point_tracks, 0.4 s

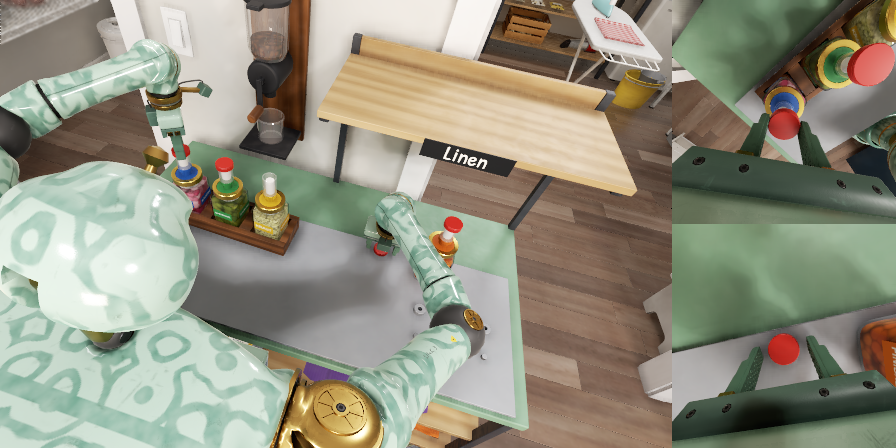R 126 64 993, -3 44 90, 96 27 -10, 61. L -374 -181 866, -10 65 76, 35 74 -58, 40. Base. Camera 802, 11 -65 -75
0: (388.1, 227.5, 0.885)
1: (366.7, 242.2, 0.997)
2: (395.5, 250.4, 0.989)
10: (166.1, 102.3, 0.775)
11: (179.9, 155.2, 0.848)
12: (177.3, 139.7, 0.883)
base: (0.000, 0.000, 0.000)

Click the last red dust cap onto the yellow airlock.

0: (388.0, 227.3, 0.885)
1: (372.1, 243.6, 0.995)
2: (390.0, 248.7, 0.990)
10: (165.8, 101.7, 0.774)
11: (180.0, 156.5, 0.844)
12: (176.9, 137.7, 0.886)
